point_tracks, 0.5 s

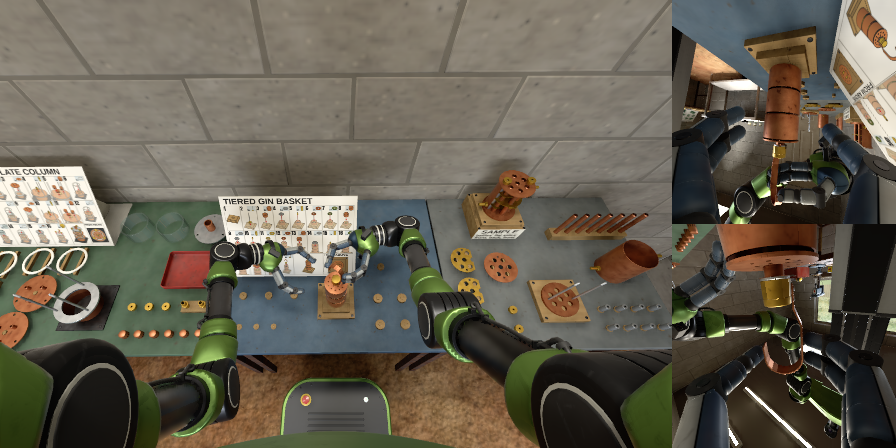R 5 122 806, -64 62 -45, 76 55 -34, 42, tips 0 -30 146, 12 29 147, -12 29 146. L -93 152 907, 82 51 27, 33 -80 49, 85, tips 0 52 145, 12 -50 146, -12 -50 146. Base. Head 0 58. Camera 1000, 0 -53 -85
0: (364.2, 239.9, 0.860)
1: (328.2, 262.0, 0.816)
2: (346.1, 276.0, 0.795)
3: (0.000, -0.030, 0.146)
4: (0.012, 0.029, 0.147)
5: (-0.012, 0.029, 0.146)
10: (268.7, 254.5, 0.874)
11: (310.5, 258.6, 0.933)
12: (297.0, 289.8, 0.881)
13: (0.000, 0.052, 0.145)
14: (0.012, -0.050, 0.146)
15: (-0.012, -0.050, 0.146)
base: (0.000, 0.000, 0.000)
head: (-0.001, 1.013)

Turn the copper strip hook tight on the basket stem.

0: (364.1, 239.8, 0.860)
1: (331.1, 264.3, 0.813)
2: (342.9, 273.5, 0.799)
3: (0.000, -0.005, 0.138)
4: (0.012, 0.012, 0.142)
5: (-0.012, 0.012, 0.143)
14: (0.012, -0.051, 0.146)
